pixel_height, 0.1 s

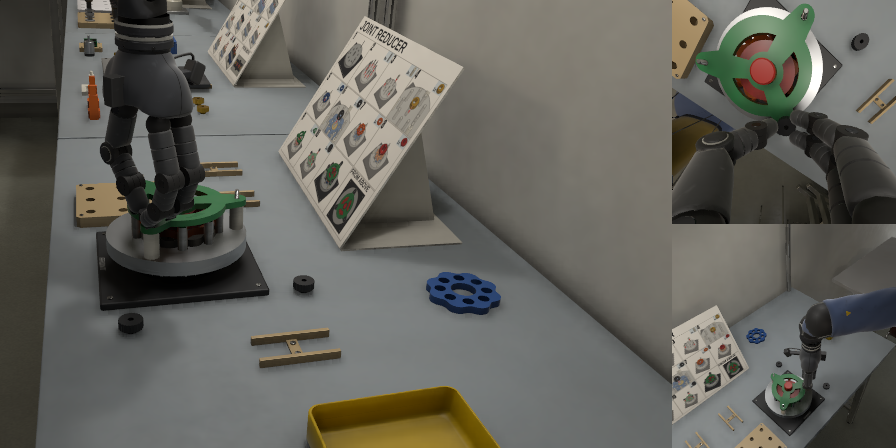R -190 331 761, 0 100 0, 80 0 -60, 15, tips 0 -19 176, 15 17 178, -15 19 178. Base. Camera 450, 3 41 91, 100 -8 0

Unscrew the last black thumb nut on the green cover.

R147202118500476500486t500501500i500499499m500499499
